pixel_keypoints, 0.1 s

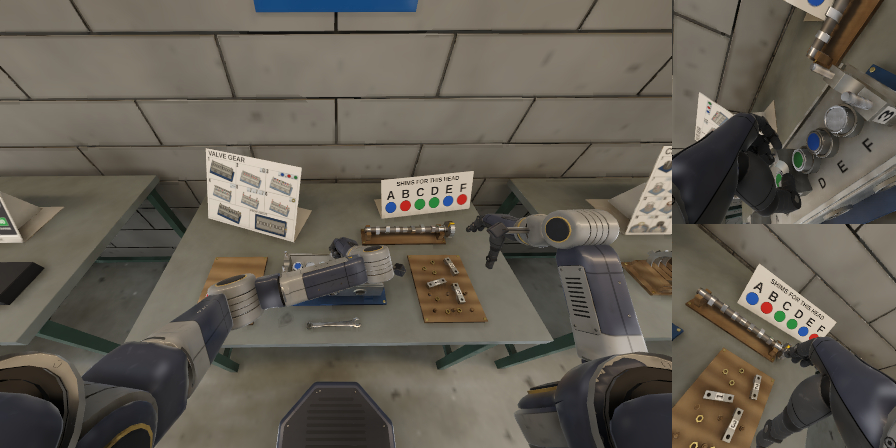R 390 58 606, 0 65 76, 0 -76 65, 96, tips 15 -12 123, 21 106 124, 4 106 125, -13 107 122, -28 104 102. L 9 123 706, -44 58 69, 0 77 -64, 21, tips 17 -22 106, 17 -72 108, 7 -43 74, -10 -40 69, -22 -38 59. Base. Head 0 49. Camera 742, 0 -66 -75

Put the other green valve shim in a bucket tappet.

R667485500651558500633506500 L520517459500555468501542460t500499500i500500500m500500500r500500499l501499501 B500500500
